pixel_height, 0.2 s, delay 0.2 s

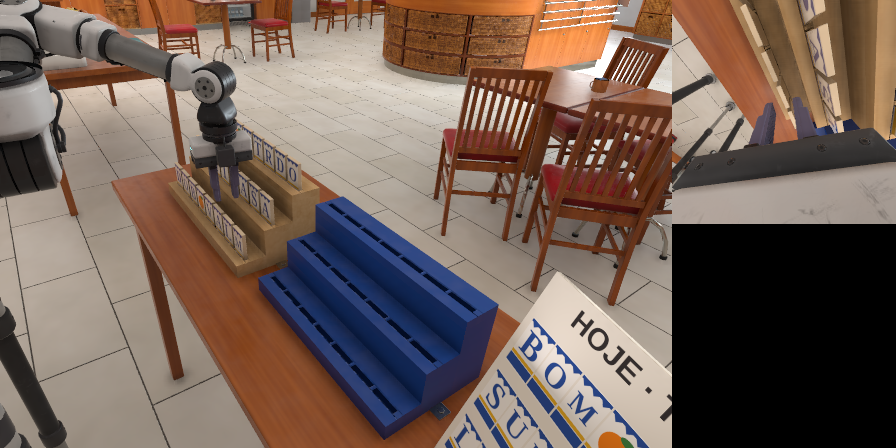R -215 446 837, 0 100 0, 90 0 44, 26. Base. Camera 592, 1 52 85, 100 -2 0

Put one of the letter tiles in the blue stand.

R226205121500483500500
